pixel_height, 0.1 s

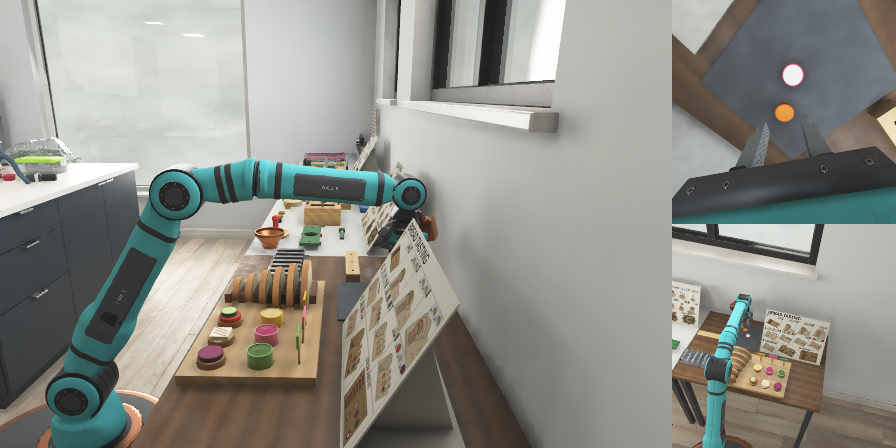R 178 453 1100, 0 100 0, -86 0 51, 44. Base. Camera 520, 0 27 96, 100 -1 0

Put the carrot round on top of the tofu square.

R401276063500500500500
